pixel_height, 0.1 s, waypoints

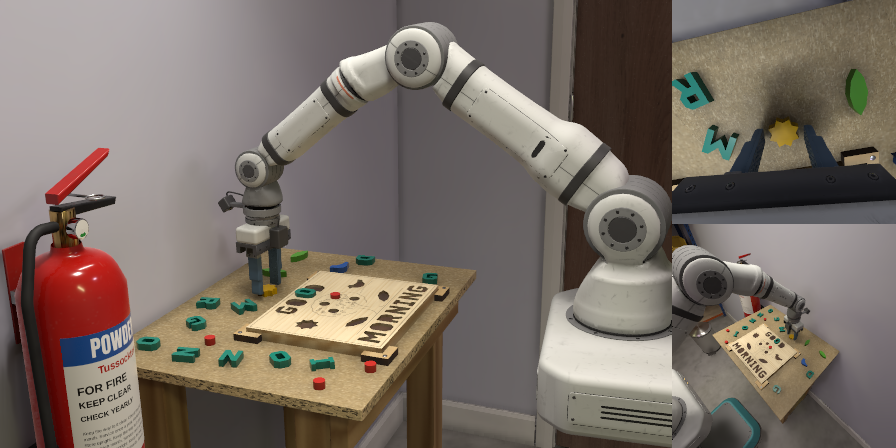R -148 557 1493, 0 100 0, 51 0 86, 48. Base. Camera 579, -1 29 96, 100 3 0

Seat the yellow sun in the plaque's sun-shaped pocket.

R265284017500499501500 B500500500
